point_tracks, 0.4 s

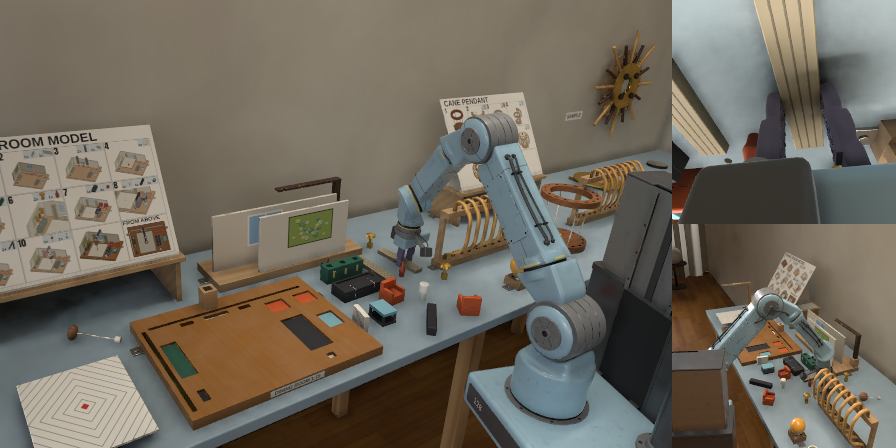R 179 103 1564, -13 87 47, 76 -21 62, 26. Base. Camera 702, 7 -91 -40
0: (408.4, 222.5, 1.508)
1: (394.1, 262.6, 1.550)
2: (405.6, 258.3, 1.579)
base: (0.000, 0.000, 0.000)

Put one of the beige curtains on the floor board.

0: (412.4, 199.0, 1.480)
1: (399.4, 239.2, 1.529)
2: (403.7, 237.2, 1.543)
